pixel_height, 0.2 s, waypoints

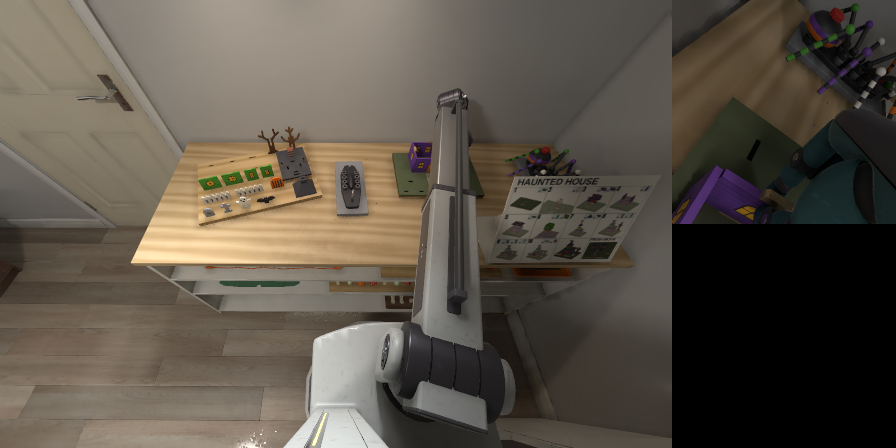R 465 700 798, -12 99 -1, 99 12 -10, 0, tips 21 37 123, 22 53 121, 6 29 74, -8 26 70, -17 29 63. Base. Head 0 57. Camera 800, 0 84 54, 100 0 0

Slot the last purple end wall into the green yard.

R450151095t500509497i498491497m500500500r500499498l501501501 B500500500
